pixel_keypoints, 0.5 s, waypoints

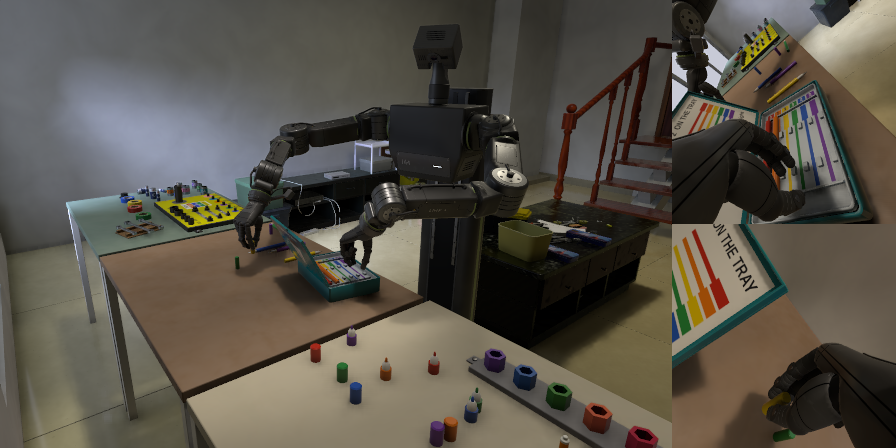R -229 57 1230, 0 95 31, -52 26 -81, 4, tips 13 31 105, 21 47 106, 5 47 105, -8 35 48, -18 35 44. L 54 98 1119, 0 95 30, 74 20 -64, 22, tips 13 -22 105, 20 -57 105, 5 -57 106, -8 -34 56, -18 -33 49. Base. Camera 517, 0 -95 -31

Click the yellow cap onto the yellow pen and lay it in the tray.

R413466500418528497414530502t502509497i499494498m500498499r500500500l500500500 L521488500526560502515555498t500500500i500500500m500500500r500500500l500500500 B476451459
